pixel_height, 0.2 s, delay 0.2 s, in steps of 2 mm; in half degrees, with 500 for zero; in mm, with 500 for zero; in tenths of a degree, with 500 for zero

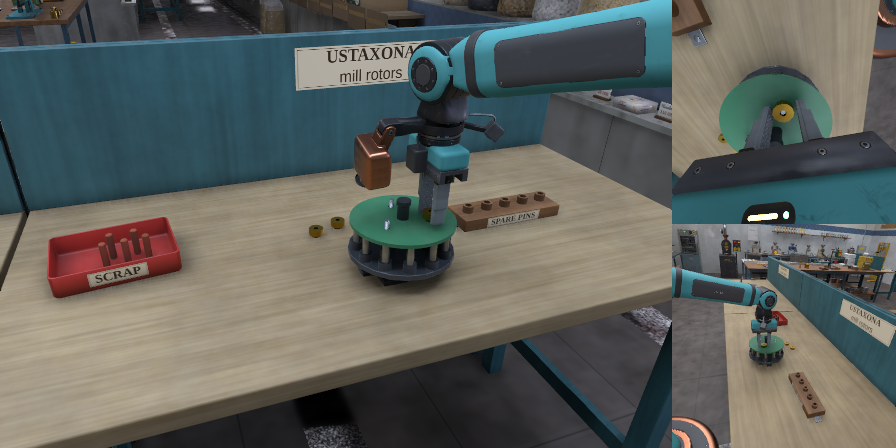R 155 382 744, 0 100 0, 31 0 -95, 33. Base. Camera 1294, 0 48 88, 100 0 0

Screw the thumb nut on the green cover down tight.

R430210456500455500468 B500500500
